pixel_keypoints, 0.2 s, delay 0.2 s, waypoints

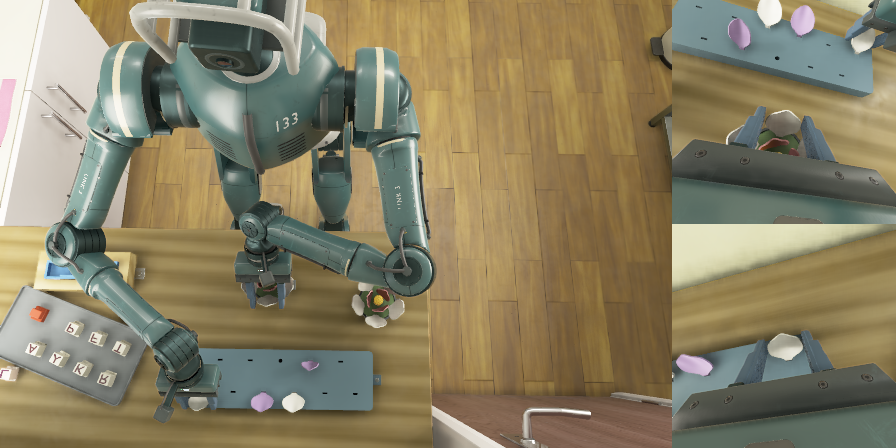R -284 371 979, -1 71 70, -100 -2 0, 48. L -148 168 1017, -1 83 55, -100 -1 0, 50. Base. Camera 1087, 0 -26 -97

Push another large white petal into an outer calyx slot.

R351722500378765501349764501 L425544472413612474446612474 B500500500
